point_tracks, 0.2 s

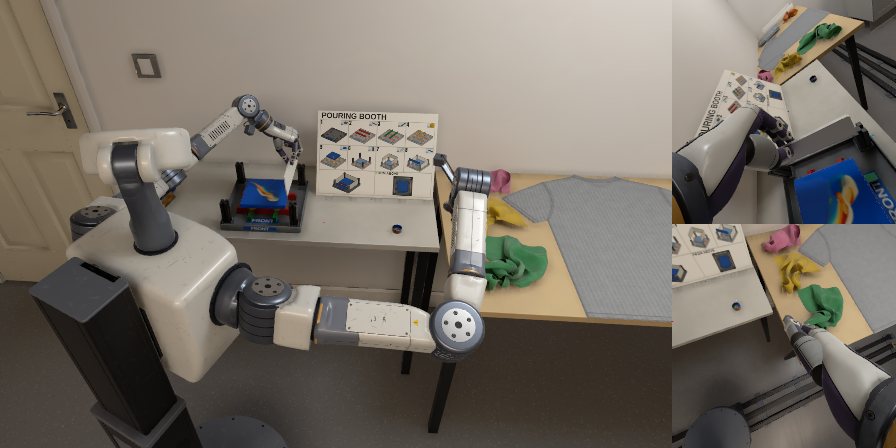R 245 22 1197, -53 63 56, 68 -7 73, 28, tips 55 104 74, 27 140 101, 4 153 102, -18 145 98, -40 123 85. L -150 -209 1556, 11 76 64, -99 10 6, 0, tips 15 -39 124, 25 -51 125, 6 -54 125, -10 -43 56, -22 -42 50. Base. Camera 1846, -1 -76 -65
0: (465.4, 200.4, 1.129)
1: (427.3, 232.6, 1.179)
2: (437.7, 231.0, 1.214)
3: (0.055, 0.104, 0.074)
4: (0.027, 0.140, 0.101)
5: (0.004, 0.153, 0.102)
6: (-0.018, 0.145, 0.098)
7: (-0.040, 0.123, 0.085)
10: (282.5, 126.4, 1.479)
11: (286.2, 159.3, 1.557)
12: (292.2, 158.6, 1.556)
13: (0.015, -0.039, 0.124)
14: (0.025, -0.051, 0.125)
15: (0.006, -0.054, 0.125)
16: (-0.010, -0.043, 0.056)
17: (-0.022, -0.042, 0.050)
base: (0.000, 0.000, 0.000)

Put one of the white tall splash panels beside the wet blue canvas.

4: (0.027, 0.143, 0.097)
5: (0.004, 0.153, 0.103)
10: (287.9, 130.2, 1.487)
11: (291.1, 162.7, 1.565)
12: (297.1, 162.4, 1.562)
13: (0.017, -0.057, 0.118)
14: (0.021, -0.042, 0.122)
15: (0.005, -0.047, 0.121)
17: (-0.021, -0.041, 0.051)
